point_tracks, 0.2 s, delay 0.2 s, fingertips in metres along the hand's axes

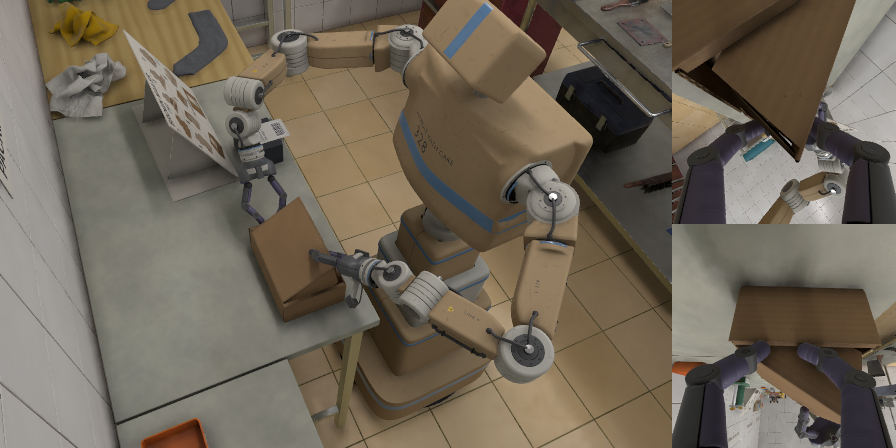R -167 -19 1379, 23 94 26, 92 -29 27, 26, tips 0 -22 145, 0 21 146. L -28 69 1269, -65 -20 73, -73 -11 -68, 37, tips 0 28 146, 0 -26 146. Base. Camera 1189, 5 -60 -80
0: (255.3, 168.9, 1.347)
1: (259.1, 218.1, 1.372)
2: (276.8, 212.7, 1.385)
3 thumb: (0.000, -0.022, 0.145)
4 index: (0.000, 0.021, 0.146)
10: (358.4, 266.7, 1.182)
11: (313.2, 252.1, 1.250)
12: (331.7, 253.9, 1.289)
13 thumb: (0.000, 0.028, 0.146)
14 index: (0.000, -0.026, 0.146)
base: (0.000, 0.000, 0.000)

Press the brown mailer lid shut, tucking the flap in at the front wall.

0: (255.5, 170.0, 1.350)
1: (256.0, 220.1, 1.373)
2: (280.3, 212.7, 1.390)
3 thumb: (0.000, -0.031, 0.148)
4 index: (0.000, 0.029, 0.148)
10: (362.1, 269.7, 1.194)
11: (316.1, 254.2, 1.258)
12: (333.3, 256.2, 1.298)
13 thumb: (0.000, 0.027, 0.146)
14 index: (0.000, -0.025, 0.146)
